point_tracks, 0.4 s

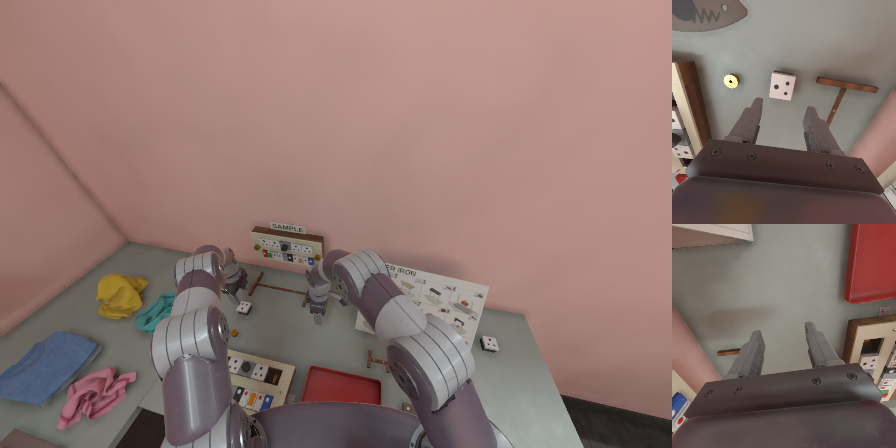R -54 324 816, -1 77 64, -17 63 -76, 58. L -384 287 906, 0 77 64, 24 -63 74, 58. Base. Camera 914, 0 -77 -64
0: (318.9, 293.2, 0.739)
1: (322.5, 302.3, 0.846)
2: (317.8, 322.2, 0.787)
10: (231.2, 275.8, 0.829)
11: (245.2, 286.0, 0.935)
12: (234.6, 302.5, 0.878)
base: (0.000, 0.000, 0.000)

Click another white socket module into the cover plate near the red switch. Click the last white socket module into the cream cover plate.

0: (356.2, 289.8, 0.724)
1: (355.3, 299.6, 0.830)
2: (352.9, 319.6, 0.771)
10: (231.7, 283.0, 0.851)
11: (245.0, 292.3, 0.957)
12: (234.8, 308.8, 0.899)
